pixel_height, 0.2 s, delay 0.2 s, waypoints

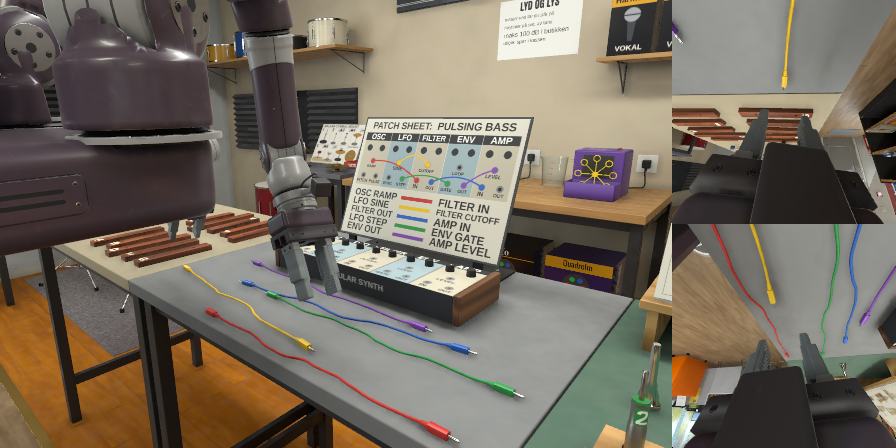R -31 266 652, 25 87 -43, 75 11 66, 44. L -349 267 1008, -34 85 41, -83 -7 -56, 44. Base. Camera 363, 0 25 97, 100 2 0

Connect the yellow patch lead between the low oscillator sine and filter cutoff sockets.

R300309059503504487500 L182247055512490502500 B500500500
